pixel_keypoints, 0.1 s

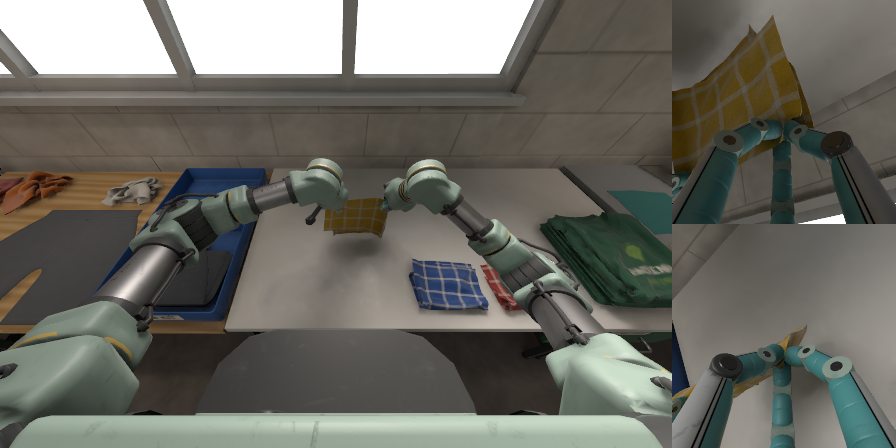R 166 -73 709, -11 6 99, 40 92 -1, 2, tips 0 -9 147, 5 6 147, -10 4 147. L -4 -75 709, 11 6 99, -99 -9 11, 2, tips 0 6 147, 8 -5 147, -8 -7 147. Base. Head 0 49. Camera 1501, 0 -66 -75

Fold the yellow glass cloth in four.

R567453500549454501555474500t500525484i472481475m529486477 L493452500489462502505464498t500474483i470518475m528518476 B500500500
